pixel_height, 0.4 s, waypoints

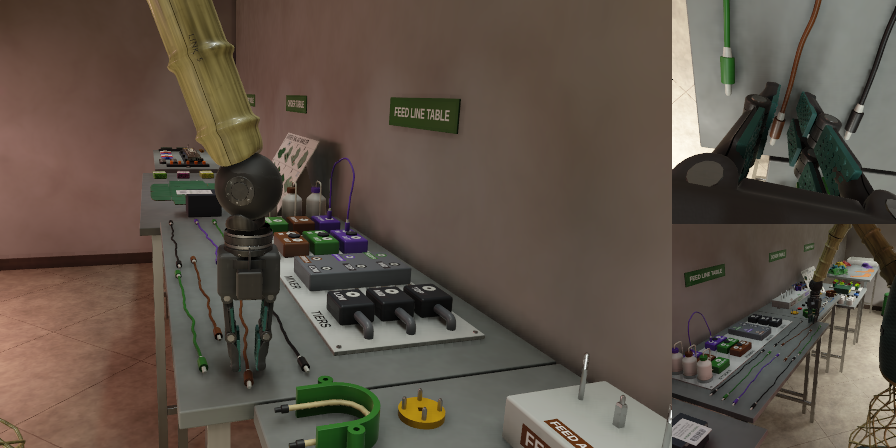R -108 343 707, 0 100 1, 98 0 19, 20. Camera 378, 1 22 98, 100 -4 0

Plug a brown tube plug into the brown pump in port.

R247362016500500500500
